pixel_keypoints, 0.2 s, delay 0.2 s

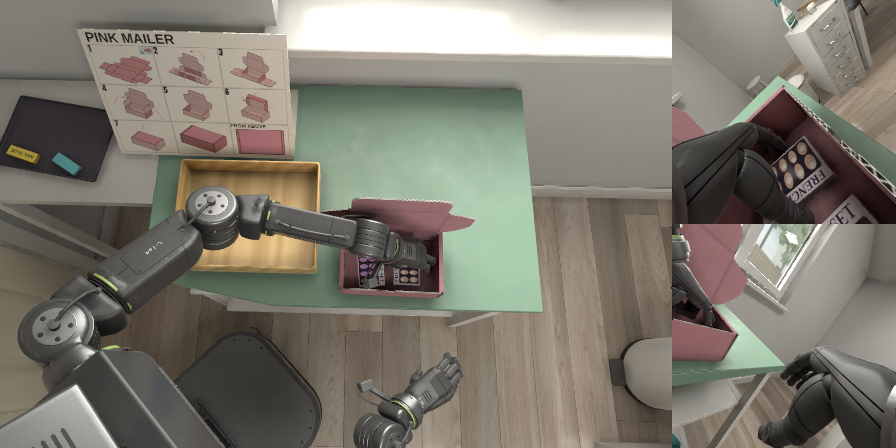R 195 285 938, 29 -10 95, 79 -53 -29, 55, tips 13 6 104, 17 73 105, 4 74 106, -11 74 102, -23 74 92. L 159 94 1050, 1 28 96, -100 -3 2, 73, tips 12 2 105, 20 -81 105, 5 -85 105, -8 -34 53, -18 -32 49. Base. Camera 1829, 0 -28 -96

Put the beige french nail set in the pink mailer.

R590749500581721499611699501t500500500i500499500m500500500l499500499 L573538464548555467582557468t500490500i500511500m500511500r500500502l500500500 B500500500
